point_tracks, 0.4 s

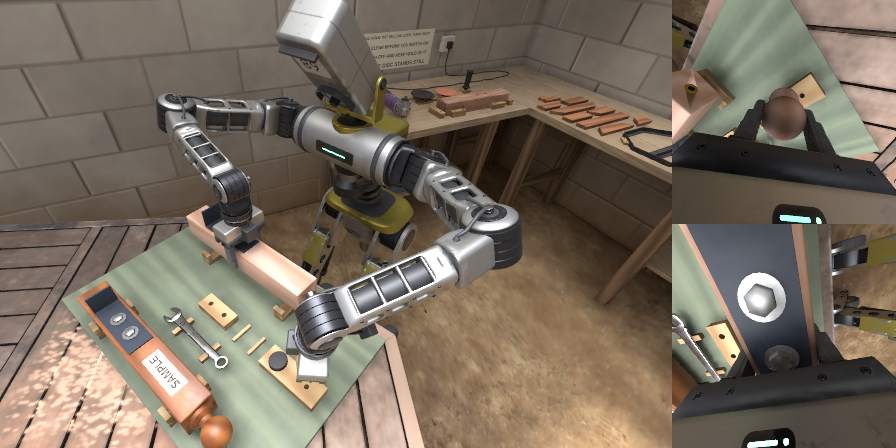R -226 77 852, -3 75 66, 62 -50 60, 64. L -49 251 633, -14 57 81, -4 82 -58, 52. Base. Camera 726, 3 -75 -66
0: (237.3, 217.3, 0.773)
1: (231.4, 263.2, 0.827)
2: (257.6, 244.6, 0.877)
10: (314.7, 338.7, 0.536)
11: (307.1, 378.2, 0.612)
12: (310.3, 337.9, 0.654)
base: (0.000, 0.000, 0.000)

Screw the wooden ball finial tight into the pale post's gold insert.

0: (234.7, 205.2, 0.750)
1: (230.5, 252.1, 0.807)
2: (254.3, 235.8, 0.851)
10: (342.5, 354.1, 0.542)
11: (318.4, 359.6, 0.646)
12: (316.2, 326.0, 0.656)
